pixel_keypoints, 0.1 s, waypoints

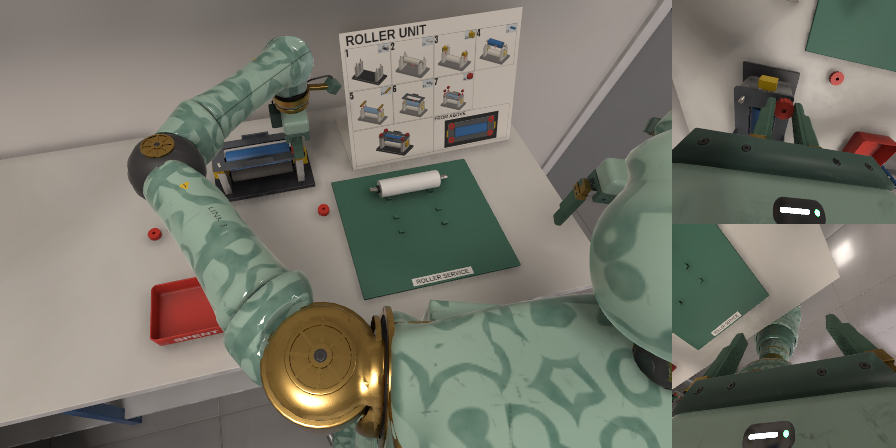R 424 -4 612, -1 53 85, 99 14 -8, 110. L -83 -165 817, 0 53 85, 19 83 -52, 24. Base. Camera 1584, 0 -53 -85

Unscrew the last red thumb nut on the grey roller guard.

R812423500718487500802503501 L455319501458399496462372504 B500500500
